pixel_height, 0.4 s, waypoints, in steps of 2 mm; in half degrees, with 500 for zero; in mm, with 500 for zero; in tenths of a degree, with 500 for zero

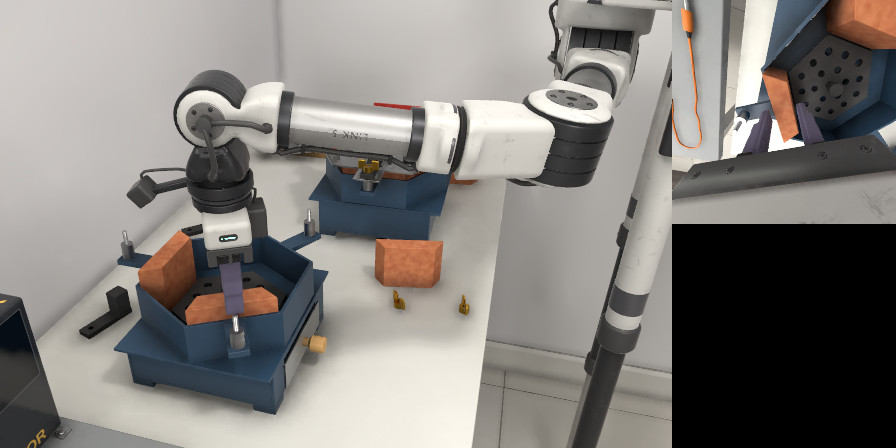R -123 433 595, 0 100 0, -23 0 97, 36. Base. Camera 1369, 0 50 87, 100 0 0

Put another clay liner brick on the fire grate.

R241260485500502499510 B500500500
